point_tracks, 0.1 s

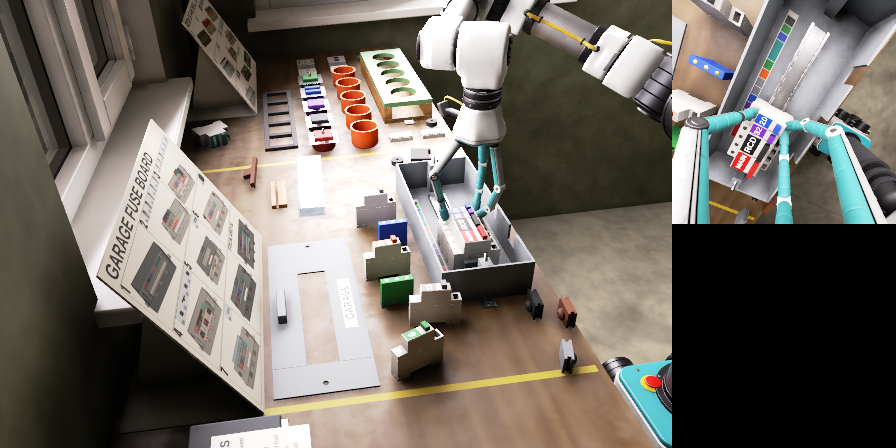R 244 -23 1077, 6 83 55, 99 -11 6, 30, tips 0 -50 200, 5 4 200, -6 4 200. Base. Camera 666, -6 -83 -56
0: (477.0, 149.4, 1.011)
1: (458.7, 211.8, 1.075)
2: (486.3, 208.7, 1.078)
3: (0.000, -0.050, 0.200)
4: (0.005, 0.004, 0.200)
5: (-0.006, 0.004, 0.200)
base: (0.000, 0.000, 0.000)

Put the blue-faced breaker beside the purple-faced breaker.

0: (477.1, 147.2, 1.009)
1: (462.9, 209.4, 1.074)
2: (481.9, 207.3, 1.076)
3: (0.000, -0.043, 0.200)
4: (0.003, -0.003, 0.198)
5: (-0.002, -0.002, 0.198)
